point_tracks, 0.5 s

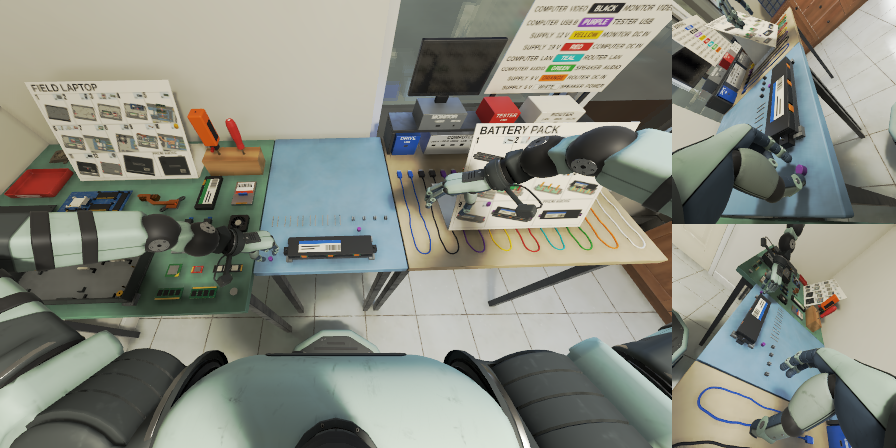R 269 -41 549, 0 53 85, -94 -29 18, 67, tips 12 0 104, 20 79 105, 5 79 105, -8 34 55. L -190 89 629, 0 52 85, -85 45 -28, 10, tips 13 -23 104, 12 -56 105, 5 -36 62, -8 -34 56. Base. Head 0 58. Camera 608, 0 -53 -85
0: (470.0, 170.5, 0.447)
1: (463.3, 211.3, 0.541)
2: (426.9, 201.3, 0.556)
3: (0.012, 0.000, 0.104)
4: (0.020, 0.079, 0.105)
5: (0.005, 0.079, 0.105)
6: (-0.008, 0.034, 0.055)
10: (254.5, 234.0, 0.527)
11: (262.4, 257.3, 0.625)
12: (272.5, 252.0, 0.634)
13: (0.013, -0.023, 0.104)
14: (0.012, -0.056, 0.105)
15: (0.005, -0.036, 0.062)
16: (-0.008, -0.034, 0.056)
base: (0.000, 0.000, 0.000)
head: (-0.001, 1.014)

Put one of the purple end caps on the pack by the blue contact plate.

0: (470.1, 170.5, 0.447)
1: (463.3, 211.3, 0.541)
2: (427.0, 201.4, 0.556)
3: (0.012, -0.001, 0.104)
4: (0.020, 0.080, 0.105)
10: (256.5, 237.2, 0.541)
11: (264.0, 259.3, 0.639)
12: (273.7, 254.2, 0.647)
13: (0.013, -0.024, 0.104)
16: (-0.008, -0.034, 0.055)
